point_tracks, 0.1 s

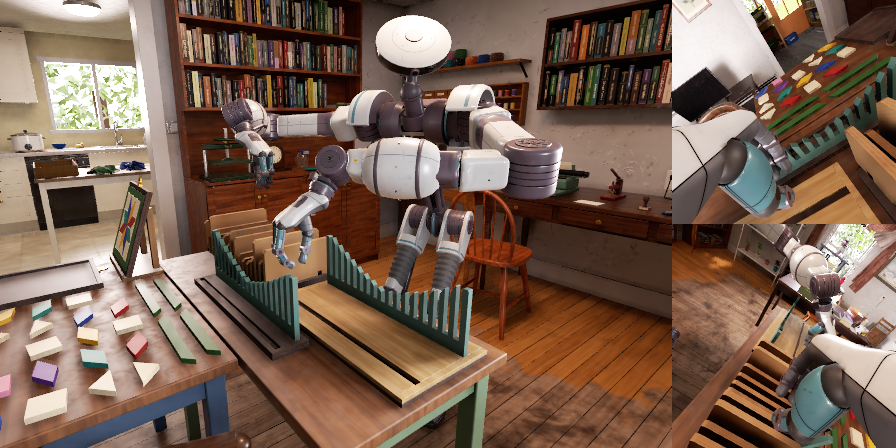R -244 -138 1314, 0 96 26, 59 21 -78, 17, tips 21 39 153, 30 77 155, 6 77 154. L -104 85 998, 2 96 26, 80 -17 57, 19, tips 18 -38 153, 30 -78 154, 6 -78 154. Base. Camera 487, -1 -97 -26
0: (259.2, 144.4, 1.282)
1: (258.7, 180.5, 1.328)
2: (263.8, 182.0, 1.299)
3: (0.021, 0.039, 0.153)
4: (0.030, 0.077, 0.155)
5: (0.006, 0.077, 0.154)
10: (291.4, 210.4, 0.966)
11: (300.4, 255.2, 1.009)
12: (286.9, 258.7, 0.986)
13: (0.018, -0.038, 0.153)
14: (0.030, -0.078, 0.154)
15: (0.006, -0.078, 0.154)
base: (0.000, 0.000, 0.000)

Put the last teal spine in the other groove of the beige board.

0: (259.2, 144.3, 1.282)
1: (258.7, 180.5, 1.329)
2: (263.8, 182.0, 1.299)
10: (270.9, 208.5, 0.976)
11: (280.5, 253.0, 1.018)
12: (266.6, 256.3, 0.996)
14: (0.030, -0.078, 0.155)
